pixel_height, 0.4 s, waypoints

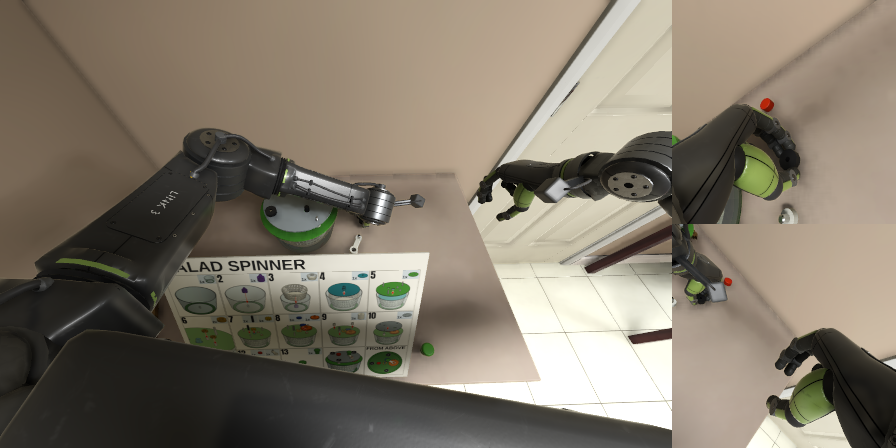R 326 404 315, 0 100 -1, -31 1 95, 33, tips 15 23 124, 24 71 125, 7 70 125, -10 40 66, -21 39 60. L 77 587 412, 0 100 1, 16 1 -99, 18, tips 15 -28 124, 24 -61 125, 6 -61 125, -10 -40 58, -21 -40 53. Base. Head 9 56. Camera 601, 0 83 56, 100 0 0

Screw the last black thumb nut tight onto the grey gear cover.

R493205197500500500501t500500500m500500500r500500500l500500500 L363214031500500500485t501481494i498508497m500510496r499498498l500499498 B500500500
